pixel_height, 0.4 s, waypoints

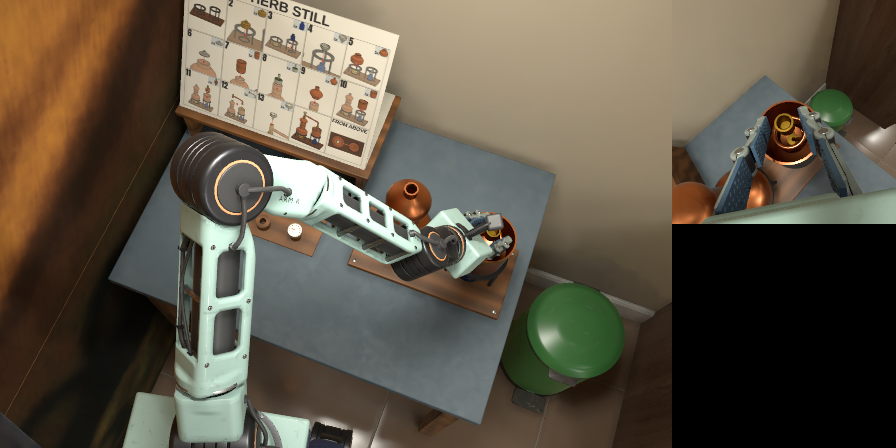R 278 1166 440, 56 73 40, 58 -1 -81, 44. Base. Camera 1416, 0 93 36, 100 0 0

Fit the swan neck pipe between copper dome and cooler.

R485213304500509502500
